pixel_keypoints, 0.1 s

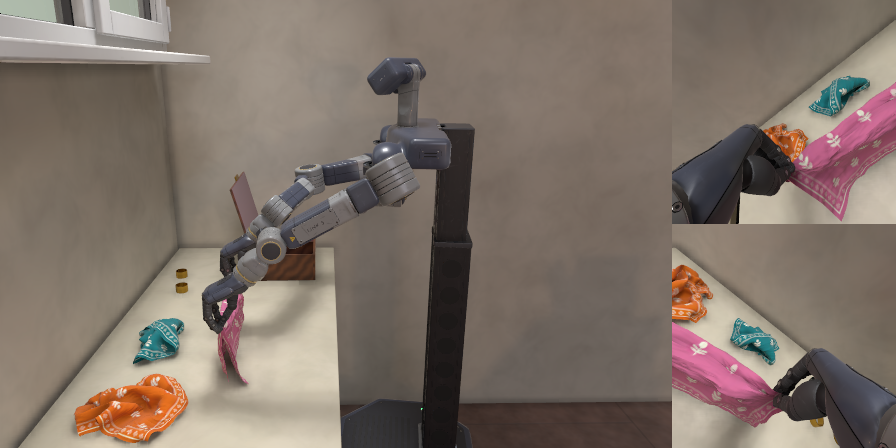R -291 158 1466, -7 95 29, -100 -7 -4, 0, tips 15 37 125, 22 49 125, 8 51 126, -13 47 122, -28 49 109. L -270 233 1203, -7 96 29, 100 6 4, 0, tips 13 -47 122, 22 -48 125, 3 -46 125, -12 -47 122, -28 -49 109. Base. Camera 1542, 0 -96 -29

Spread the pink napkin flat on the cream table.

R398522500t506544475i496477488m497486492r500500500l500501500 L385576501t507468480i497521489m503510494l500500500 B500500500
